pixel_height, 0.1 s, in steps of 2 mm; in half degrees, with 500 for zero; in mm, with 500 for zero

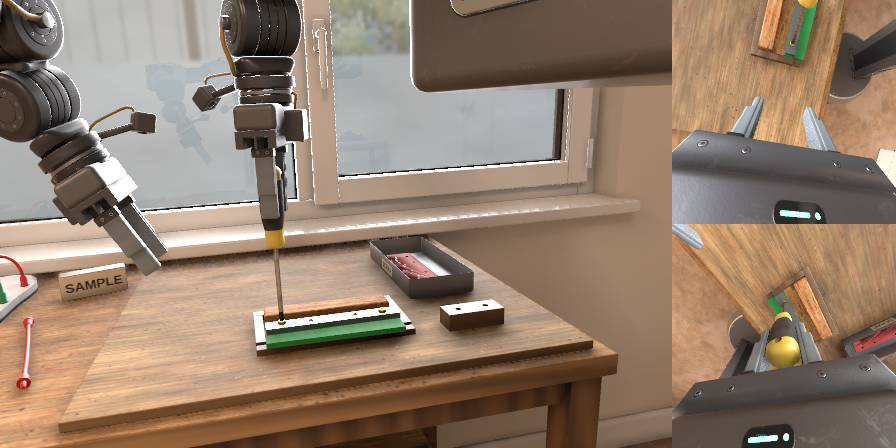R -81 110 589, 0 100 0, 14 0 99, 33. L -229 158 559, 47 88 10, 21 0 -98, 56. Camera 1048, -1 23 97, 100 5 0

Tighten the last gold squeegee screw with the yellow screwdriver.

R274204469500499500468 L151254445500500500500
